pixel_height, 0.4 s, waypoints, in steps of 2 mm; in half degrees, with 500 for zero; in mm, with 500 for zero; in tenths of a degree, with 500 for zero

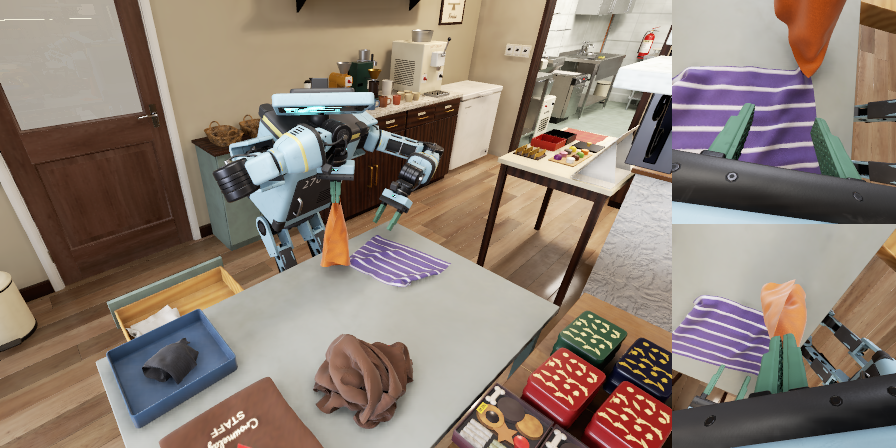R 1 528 1038, 0 100 1, -100 0 7, 2. L 177 705 1181, -49 77 -42, -65 0 76, 60. Base. Camera 1649, 0 51 86, 100 0 0

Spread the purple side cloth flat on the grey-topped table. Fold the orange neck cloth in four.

R335197561500491500501 B500500500
